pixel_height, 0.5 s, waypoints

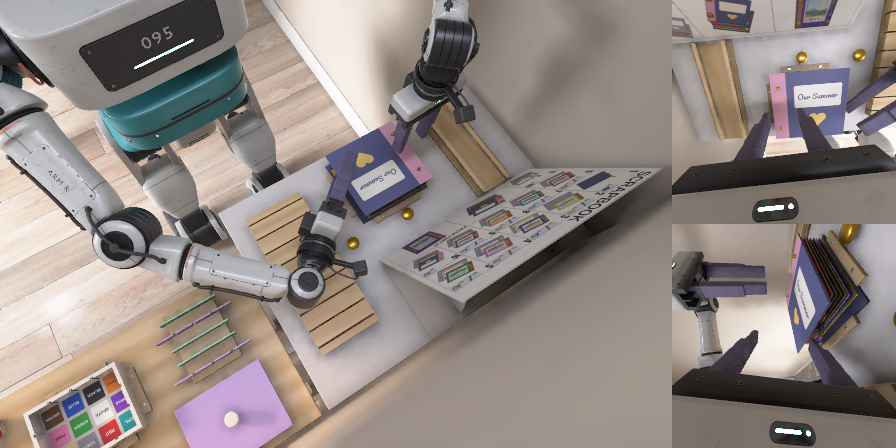R 45 764 377, 27 18 95, -21 97 -13, 94. L 180 732 441, 0 100 0, -81 0 -59, 50. Base. Camera 859, 4 94 33, 100 -4 0

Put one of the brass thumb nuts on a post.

R318173149500500500460 L383182121501418500497 B500500500
